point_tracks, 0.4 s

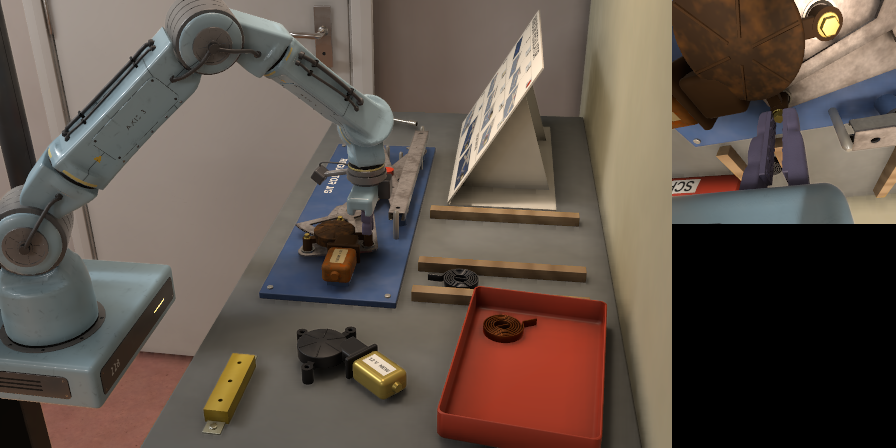R 58 1 1473, 5 89 46, 21 -45 87, 8. Base. Camera 727, -4 -89 -46
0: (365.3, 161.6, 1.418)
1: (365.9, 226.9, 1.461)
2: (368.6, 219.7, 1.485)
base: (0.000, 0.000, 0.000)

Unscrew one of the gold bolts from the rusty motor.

0: (363.3, 161.8, 1.418)
1: (369.1, 225.3, 1.466)
2: (361.4, 221.7, 1.480)
